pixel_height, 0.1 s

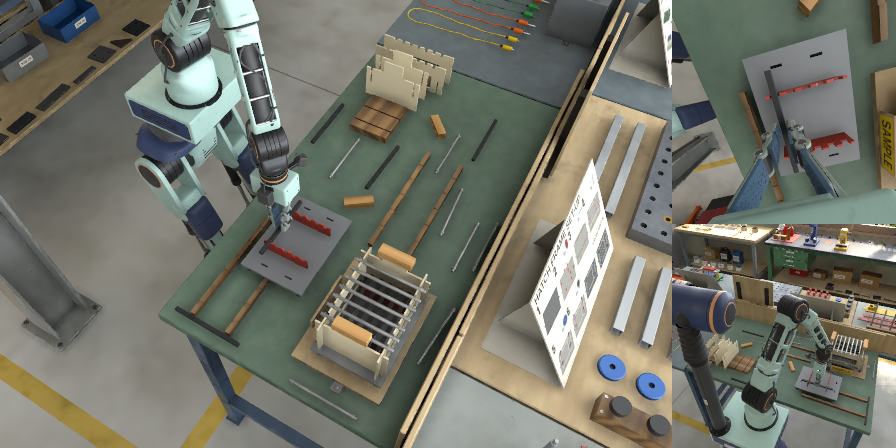R -139 1147 814, 0 100 0, 87 0 -50, 13. Base. Camera 1231, 0 82 58, 100 0 0

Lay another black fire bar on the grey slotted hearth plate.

R283211112500500500500
